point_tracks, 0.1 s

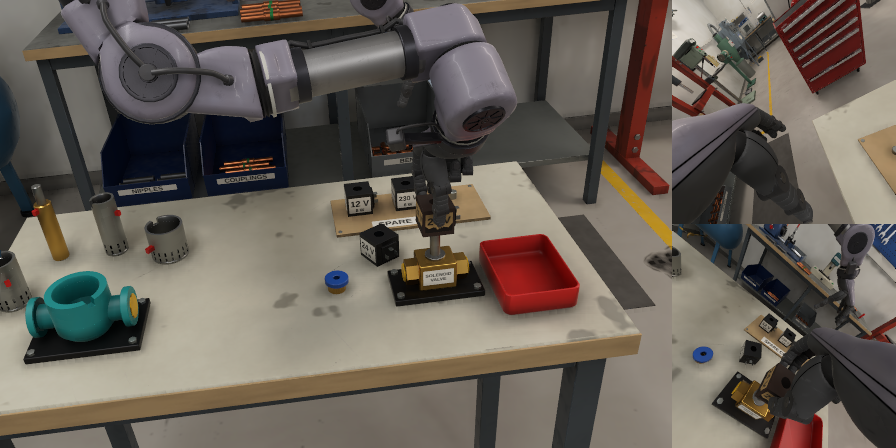R 128 -24 871, 8 84 53, -13 -52 84, 37, tips 15 21 124, 23 72 125, 5 72 125, -11 40 59, -27 39 54. L 173 -229 1181, 8 84 54, -95 22 -21, 96, tips 15 12 123, 26 -105 124, 5 -106 125, -16 -106 122, -40 -102 103. Camera 589, -8 -84 -54
0: (432.4, 119.9, 0.807)
1: (438.0, 215.8, 0.847)
2: (427.2, 194.1, 0.895)
3: (0.015, 0.021, 0.124)
4: (0.023, 0.072, 0.125)
5: (0.005, 0.072, 0.125)
6: (-0.011, 0.040, 0.059)
7: (-0.027, 0.039, 0.054)
10: (432.6, 26.3, 1.117)
11: (402.2, 99.9, 1.169)
12: (462.3, 87.9, 1.193)
13: (0.015, 0.012, 0.123)
14: (0.026, -0.105, 0.124)
15: (0.005, -0.106, 0.125)
16: (-0.016, -0.106, 0.122)
17: (-0.040, -0.102, 0.103)

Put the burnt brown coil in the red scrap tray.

0: (444.1, 94.1, 0.788)
1: (445.9, 190.8, 0.834)
2: (440.6, 174.9, 0.870)
3: (0.017, 0.042, 0.119)
4: (0.022, 0.062, 0.123)
5: (0.005, 0.063, 0.122)
6: (-0.011, 0.041, 0.057)
7: (-0.027, 0.039, 0.053)
10: (432.7, 26.3, 1.116)
11: (402.3, 99.9, 1.168)
12: (462.4, 87.9, 1.193)
